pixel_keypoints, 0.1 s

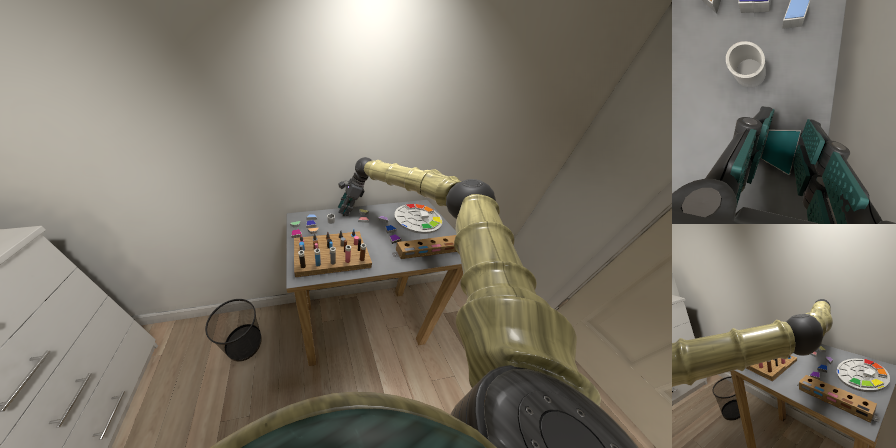R 40 -78 1114, -38 75 55, -7 -61 79, 34. Camera 667, 0 -78 -62

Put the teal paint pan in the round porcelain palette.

R518441492508475497508469487
